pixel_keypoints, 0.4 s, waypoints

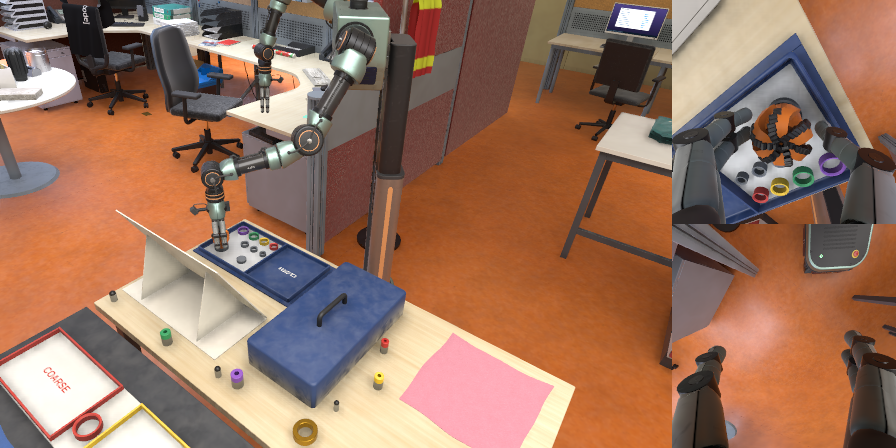R -325 -559 2173, -4 84 55, 5 55 -83, 126, tips 0 -75 146, 12 74 147, -12 74 147. L -390 46 1573, -2 86 52, -26 -50 82, 69, tips 0 43 145, 12 -43 147, -12 -42 147. Base. Camera 966, 4 -84 -55

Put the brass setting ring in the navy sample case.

R429282500 L380466494384502497385524492t500502500i500498500m500498500 B500500500
